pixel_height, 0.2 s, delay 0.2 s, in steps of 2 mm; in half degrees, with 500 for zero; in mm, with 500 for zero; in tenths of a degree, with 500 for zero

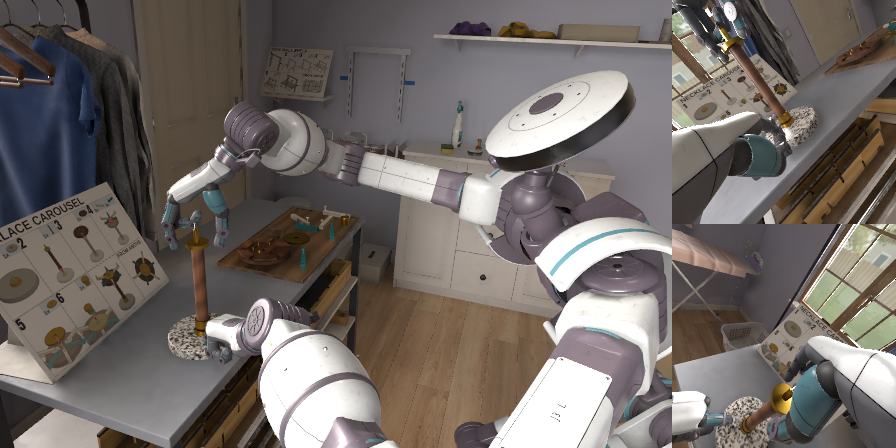R -267 409 905, 0 100 -2, -98 -1 -20, 43, tips 21 14 153, 22 101 155, 8 55 96. L -196 639 798, -20 97 16, 76 26 -60, 0, tips 45 -96 117, 40 -136 149, 7 -49 81. Base. Camera 1469, 1 37 93, 100 -4 0

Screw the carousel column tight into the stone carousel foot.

R195239529502500500494t500505500i500495500m500499497 L225372409496500496500t500500500i499513505m500500500 B500500500
